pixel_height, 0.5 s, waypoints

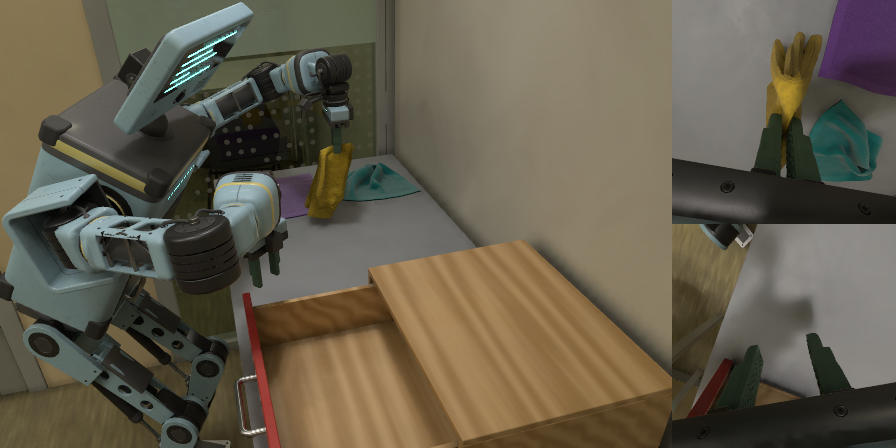R -182 685 990, -1 100 1, 59 0 81, 44. L -25 563 1396, -1 100 0, -23 0 97, 7. Base. Camera 793, -2 50 87, 100 5 0

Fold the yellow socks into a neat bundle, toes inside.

R265274108 L336146231500500500499 B500500500
